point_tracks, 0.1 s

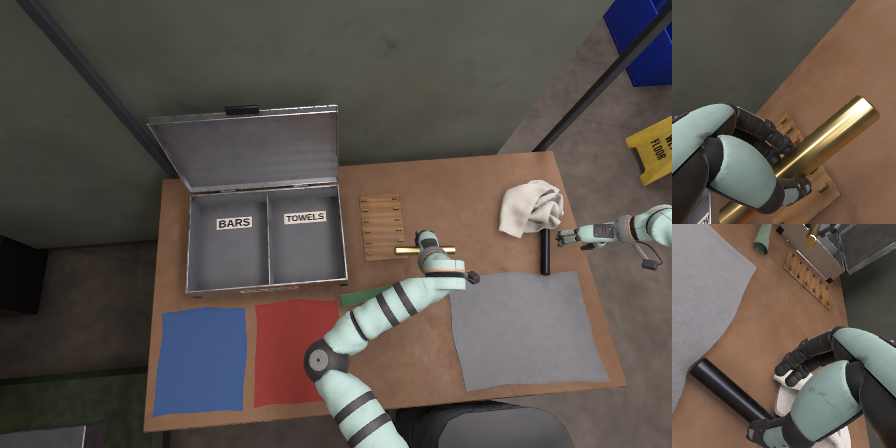R 605 54 985, -1 35 94, -97 -22 7, 45, tips 13 11 104, 18 68 105, 3 68 105. L 214 67 951, -1 33 94, 8 94 -33, 15, tips 14 -27 104, 20 -53 105, 3 -55 105. Base. Camera 1891, 0 -35 -94
0: (602.6, 228.4, 0.872)
1: (584.6, 246.8, 0.982)
2: (558.9, 241.3, 0.987)
3: (0.013, 0.011, 0.104)
4: (0.018, 0.068, 0.105)
5: (0.003, 0.068, 0.105)
10: (434.2, 235.7, 0.837)
11: (423.1, 257.1, 0.945)
12: (420.9, 243.5, 0.956)
13: (0.014, -0.027, 0.104)
14: (0.020, -0.053, 0.105)
15: (0.003, -0.055, 0.105)
base: (0.000, 0.000, 0.000)

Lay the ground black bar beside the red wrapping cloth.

0: (602.3, 228.6, 0.871)
1: (584.5, 246.9, 0.982)
2: (558.5, 241.3, 0.986)
3: (0.012, 0.011, 0.105)
5: (0.003, 0.068, 0.106)
10: (433.9, 235.7, 0.836)
11: (422.4, 254.2, 0.946)
12: (421.1, 246.3, 0.952)
13: (0.017, -0.048, 0.096)
14: (0.017, -0.038, 0.099)
15: (0.003, -0.050, 0.103)
